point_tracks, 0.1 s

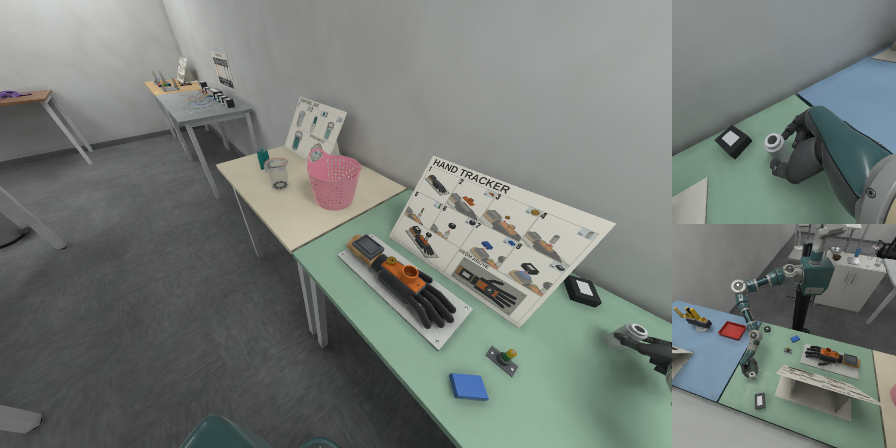R 654 251 489, 8 -2 100, 100 7 -7, 21, tips 15 21 124, 15 72 125, 6 43 73, -10 40 65, -22 39 58. Base. Camera 1346, 0 -75 -66
0: (725.8, 376.2, 0.370)
1: (624.1, 336.8, 0.491)
2: (644.9, 338.8, 0.488)
3: (0.015, 0.021, 0.124)
4: (0.015, 0.072, 0.125)
5: (0.006, 0.043, 0.073)
6: (-0.010, 0.040, 0.065)
7: (-0.022, 0.039, 0.058)
base: (0.000, 0.000, 0.000)

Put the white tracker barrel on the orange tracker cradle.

0: (717.5, 372.7, 0.378)
1: (620.2, 334.8, 0.499)
2: (639.3, 336.7, 0.496)
3: (0.015, 0.023, 0.125)
4: (0.015, 0.070, 0.125)
5: (0.006, 0.043, 0.074)
6: (-0.010, 0.041, 0.066)
7: (-0.021, 0.039, 0.059)
